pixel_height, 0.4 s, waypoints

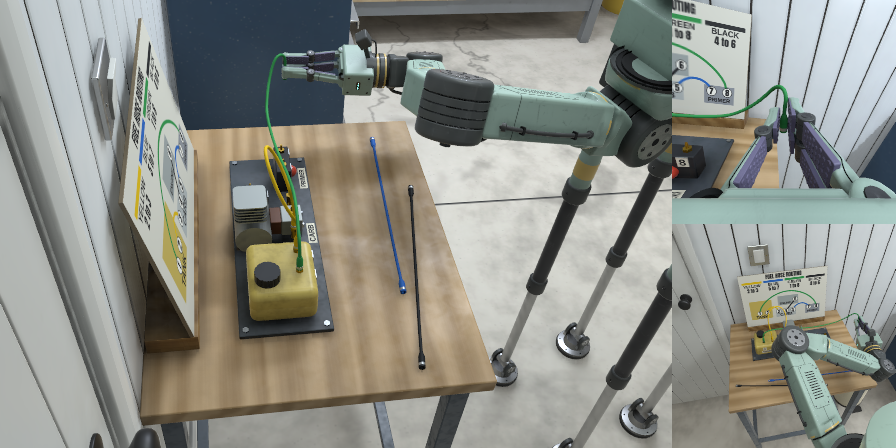R -44 704 1108, -100 -1 -5, -5 -16 99, 9. Base. Camera 845, 4 70 71, 100 -5 0

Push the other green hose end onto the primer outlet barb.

R284092138477479494491
